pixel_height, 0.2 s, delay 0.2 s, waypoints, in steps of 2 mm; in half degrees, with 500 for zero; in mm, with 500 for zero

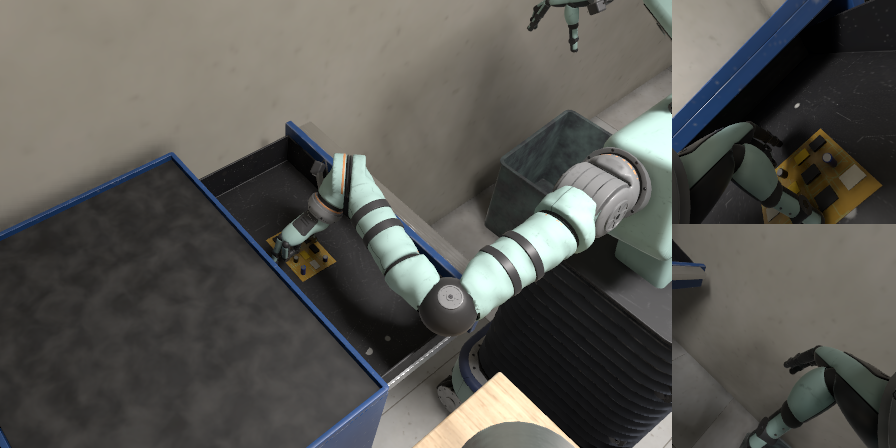R 471 697 1068, 5 100 -5, -64 7 76, 81, tips 13 -10 103, 18 89 104, 3 90 105. L -14 976 724, -5 100 6, 77 0 64, 63, tips 15 14 102, 12 -87 104, 5 -36 62. Camera 1824, 5 77 63, 100 -7 0

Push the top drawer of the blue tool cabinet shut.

R552035564500500500500 L292236449500500500495t499495502i500500500m500500500
